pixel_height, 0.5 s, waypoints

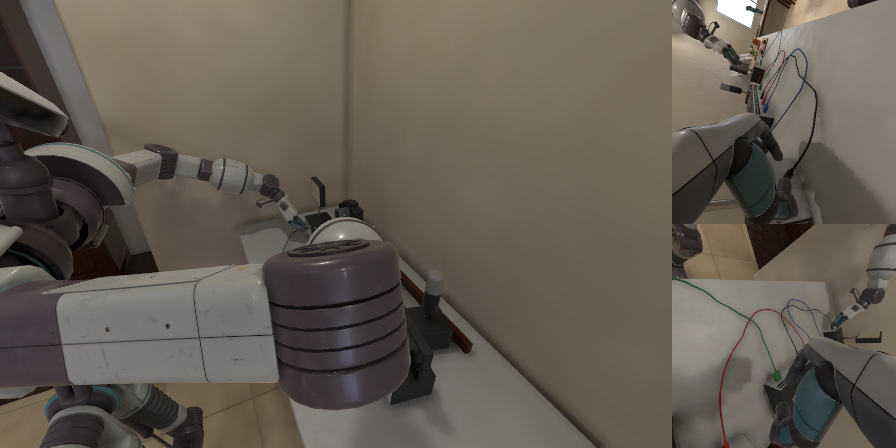R 57 630 672, 61 78 12, -59 35 73, 19, tips 24 31 133, 26 86 135, 8 54 93. L -165 752 1235, 53 81 24, -42 0 91, 17, tips 24 -32 134, 25 -85 135, 9 -54 93. Base. Camera 805, 0 51 86, 100 1 0

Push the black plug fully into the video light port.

R356289176500500500501t500500500i500500500m500500500 L302219106500500500501t500500500i500500500m500500500 B500500500
